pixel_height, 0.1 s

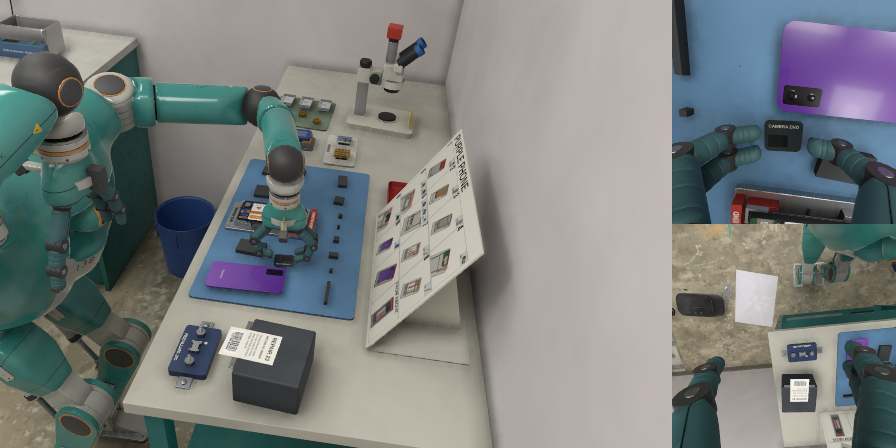R -301 507 579, 0 100 0, 15 0 99, 126, tips 0 -75 146, 12 74 147, -12 74 147. L -44 763 872, 1 100 1, -100 1 0, 43, tips 0 31 130, 12 -30 131, -12 -30 131. Base. Camera 782, 5 60 79, 100 -9 0

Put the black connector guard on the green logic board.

R087244275 L283260009500500500501t500500501i500500500m500500500
